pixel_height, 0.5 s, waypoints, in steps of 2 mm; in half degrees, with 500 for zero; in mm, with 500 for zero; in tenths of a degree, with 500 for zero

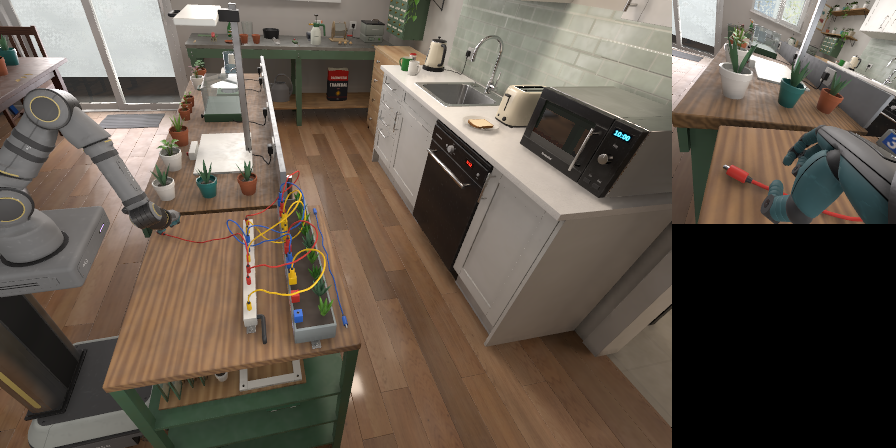R -526 748 861, -36 91 19, 43 -2 90, 12, tips 14 22 90, 14 57 91, 6 36 62. Base. Camera 1595, 4 63 78, 100 -6 0

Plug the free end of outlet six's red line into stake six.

R162232404497492501501t499500500i500501500m500501499 B500500500
